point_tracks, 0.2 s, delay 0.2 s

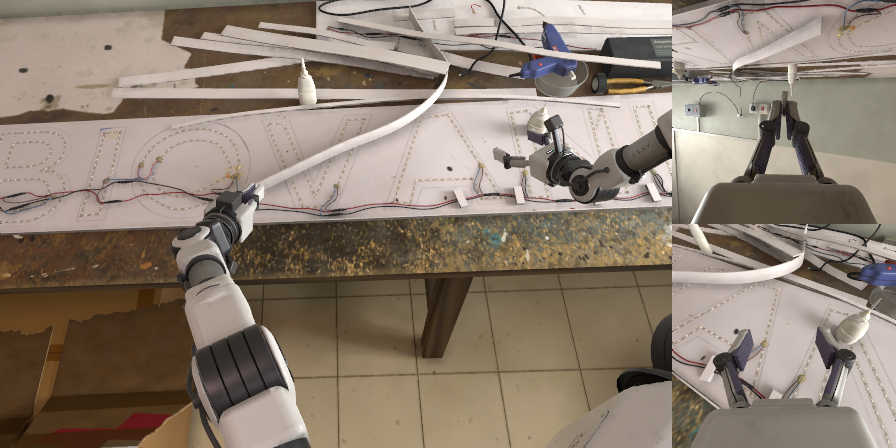R 382 -171 1194, -42 -45 79, 86 -47 19, 80. L -154 -59 1049, 28 -48 83, -96 -23 19, 5. Camera 1067, -5 -49 -87
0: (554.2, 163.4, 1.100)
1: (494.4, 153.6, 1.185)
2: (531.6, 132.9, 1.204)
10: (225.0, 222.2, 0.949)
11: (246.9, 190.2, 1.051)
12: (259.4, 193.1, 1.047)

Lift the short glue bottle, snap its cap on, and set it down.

0: (575.7, 156.7, 1.128)
1: (524.2, 138.4, 1.223)
2: (566.8, 127.9, 1.230)
10: (225.1, 222.1, 0.949)
11: (248.3, 190.4, 1.051)
12: (258.1, 192.7, 1.047)
